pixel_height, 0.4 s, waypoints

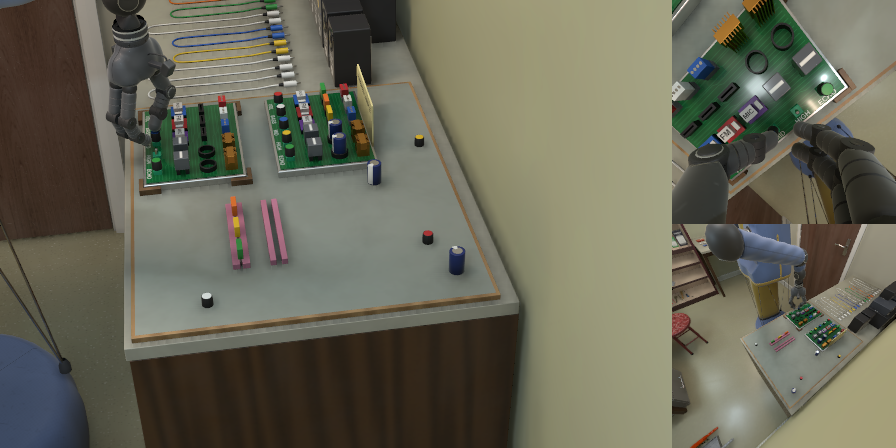R -369 1041 1730, 2 100 2, -59 2 -81, 17, tips 0 -19 173, 15 21 178, -15 21 178. Base. Camera 1112, -2 59 81, 100 3 0

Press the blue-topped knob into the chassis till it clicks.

R145132062498500502508t500493506i500500500m500501500
